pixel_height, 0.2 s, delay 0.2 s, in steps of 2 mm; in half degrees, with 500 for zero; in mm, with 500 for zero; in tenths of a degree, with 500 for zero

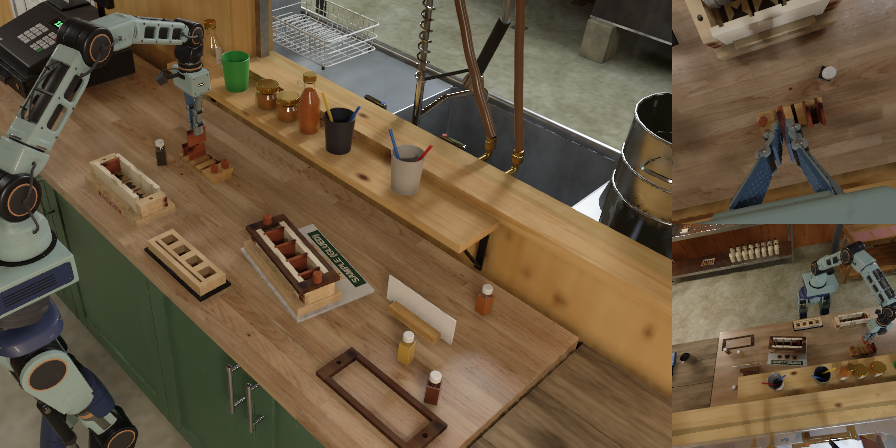R -354 1036 1762, 1 100 0, -68 0 74, 7. Base. Camera 2103, 3 61 79, 100 -4 0

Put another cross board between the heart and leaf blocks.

R154130541499499501493
